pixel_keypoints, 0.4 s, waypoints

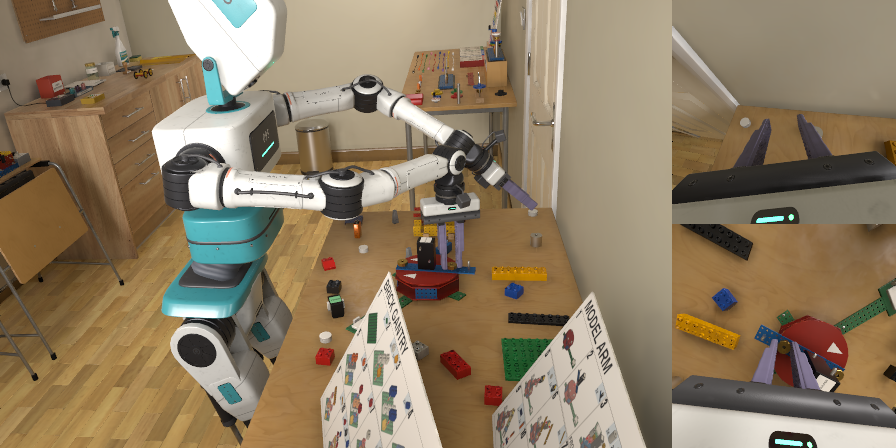R 276 91 1485, 11 90 42, -99 12 -1, 24. L 517 -64 1679, 77 54 33, 9 42 -90, 49. Base. Camera 1607, -10 -90 -42

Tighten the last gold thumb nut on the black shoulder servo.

R612488500618556499610556501 L658426500 B500500500
